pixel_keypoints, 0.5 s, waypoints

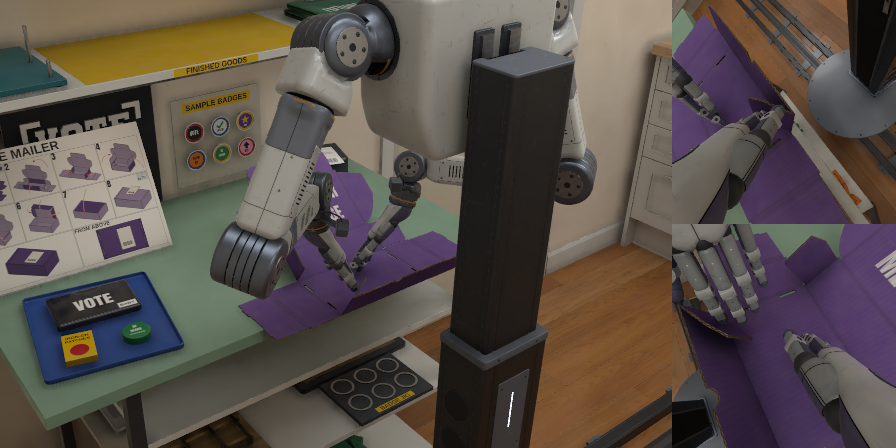R 129 94 1743, 32 95 1, -88 30 38, 29, tips 55 104 74, 27 143 97, 4 153 102, -17 143 100, -40 122 86. L -47 129 1602, -42 87 23, -71 -16 -69, 29, tips 55 -104 74, 26 -143 98, 4 -154 101, -18 -145 97, -39 -121 88. Base. Camera 1766, 0 -88 -47

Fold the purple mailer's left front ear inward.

R540495505569566503556575500t501500500i500500500m492485513r498501498l500499500 L483502490453586488473586493t500500500i501498497m500501501r500501500l499498497 B500500500
